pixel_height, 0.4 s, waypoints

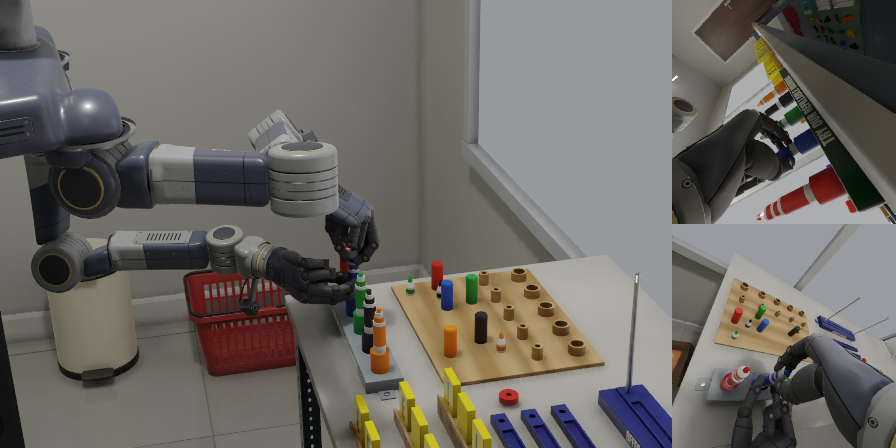R -4 782 1624, 0 100 1, 98 0 -21, 6, tips 15 37 123, 25 57 125, 6 58 124, -10 43 56, -22 42 51. L -8 835 1623, 100 5 8, -8 0 100, 12, tips 15 -33 124, 23 -60 125, 6 -61 125, -10 -43 56, -22 -41 51. Base. Camera 905, -2 41 91, 100 4 0

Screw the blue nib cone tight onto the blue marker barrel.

R351253124499575500494t503518493i497490496m500492496r500500500l500500500 L349283070500500500488t502482494i499508497m499509496r500501500l501500500 B500500500
